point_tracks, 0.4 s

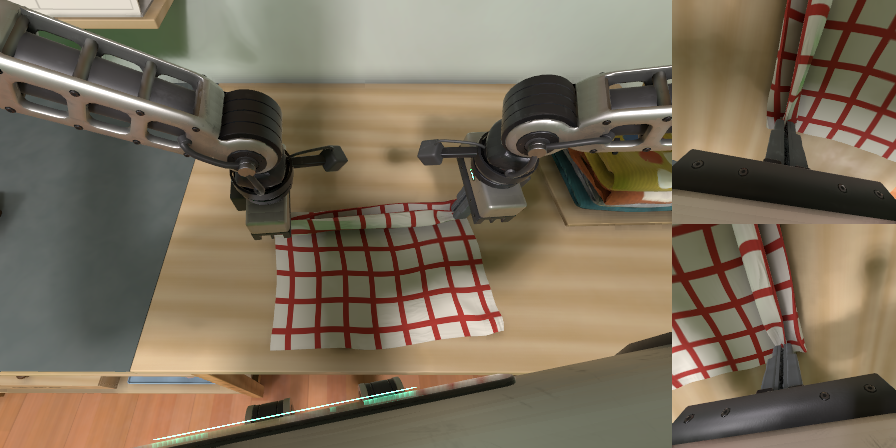R 196 -23 514, -1 39 92, -8 -92 39, 2. L -84 -3 500, -1 40 92, 8 91 -40, 3. Base. Head -10 58. Camera 1257, 0 -53 -85
0: (495.1, 166.2, 0.404)
1: (461.6, 214.8, 0.510)
2: (458.4, 202.1, 0.518)
10: (265.3, 180.8, 0.390)
11: (280.0, 228.2, 0.496)
12: (279.8, 214.6, 0.505)
base: (0.000, 0.000, 0.000)
head: (-0.175, 1.013)

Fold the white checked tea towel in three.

0: (493.5, 175.8, 0.411)
1: (460.6, 220.9, 0.518)
2: (457.4, 207.7, 0.526)
10: (266.9, 191.1, 0.397)
11: (281.2, 234.6, 0.504)
12: (280.9, 220.7, 0.512)
